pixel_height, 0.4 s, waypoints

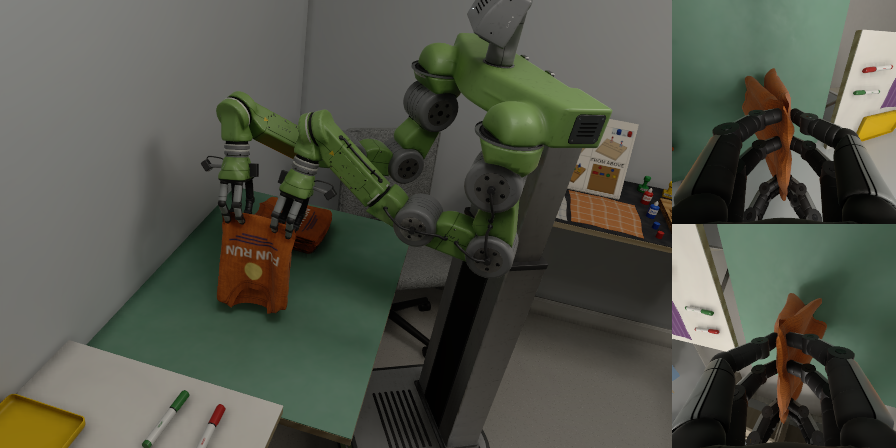R -165 731 1113, 6 93 -36, 26 34 90, 2, tips 18 -10 145, 18 8 144, -18 8 144, -18 -10 145. L -48 731 1079, -23 93 -28, -26 -34 -90, 4, tips 18 12 145, 18 -8 144, -18 -8 144, -18 10 145. Base. Camera 1001, 6 54 84, 99 -10 0

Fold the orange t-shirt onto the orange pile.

R236215273499502501498t501527484i500464474m500463474r500538474 L283228273499501500496t500472484i500536476m500536475r500461473 B500500500
